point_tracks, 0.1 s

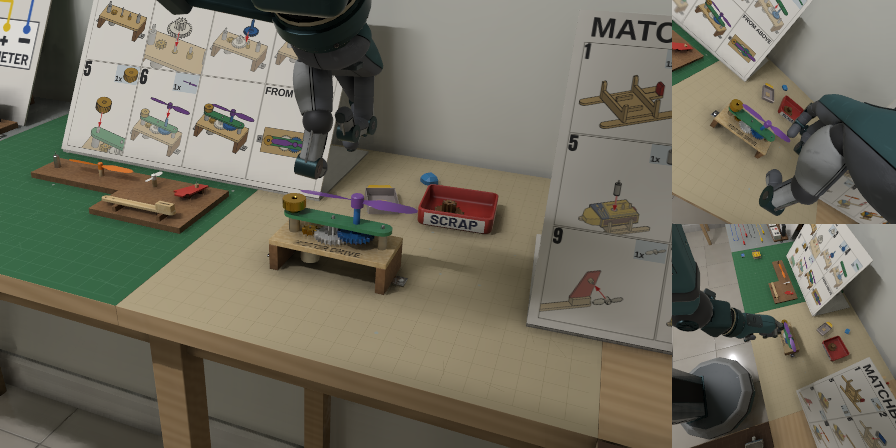R -1 -49 543, -2 89 46, 42 -41 81, 32, tips 15 14 108, 16 79 109, 6 44 74. Base. Camera 364, 2 -89 -46
0: (337.2, 14.4, 0.488)
1: (320.6, 174.8, 0.522)
2: (346.9, 153.7, 0.564)
3: (0.015, 0.014, 0.108)
4: (0.016, 0.079, 0.109)
5: (0.006, 0.044, 0.074)
base: (0.000, 0.000, 0.000)

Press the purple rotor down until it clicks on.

done
